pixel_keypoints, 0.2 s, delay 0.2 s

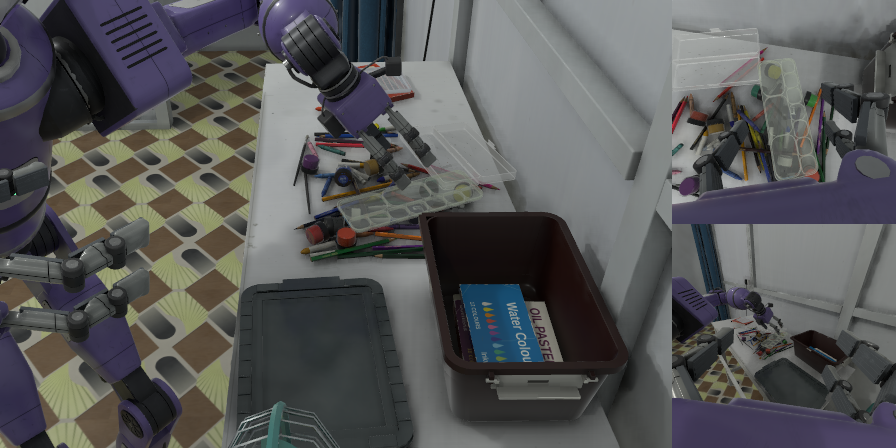R -206 -10 569, 63 -41 67, 76 51 -41, 128. L 104 -110 1107, 56 60 57, 37 44 -82, 107. Camera 693, 0 -81 -59

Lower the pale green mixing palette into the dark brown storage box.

L526341512582435512549393511
